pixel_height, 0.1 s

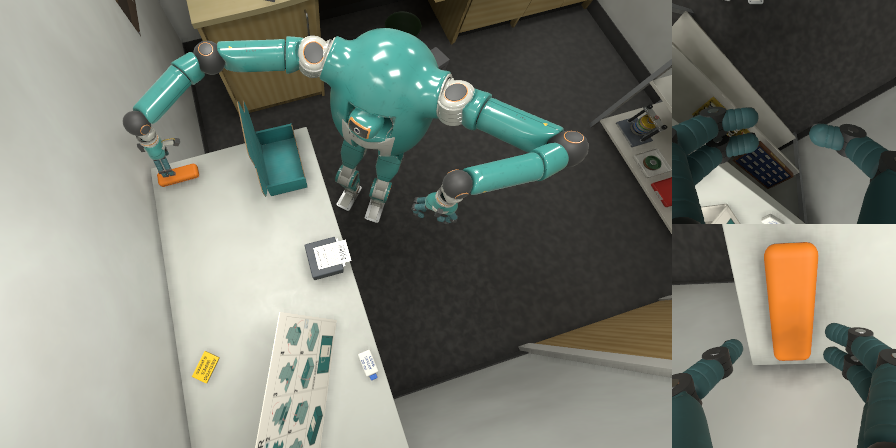R -631 1045 554, -13 99 -3, 30 1 -95, 72, tips 0 -45 146, 12 43 147, -12 43 147. L 293 978 320, -2 100 -4, 92 0 -38, 40, tips 0 29 129, 12 -28 131, -12 -28 131. Base. Camera 1145, -1 96 29, 100 1 0

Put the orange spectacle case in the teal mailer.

R167162101500500501510t500495500i500506500m500506500 L430216167t500500500i500500500m500500500 B500500500
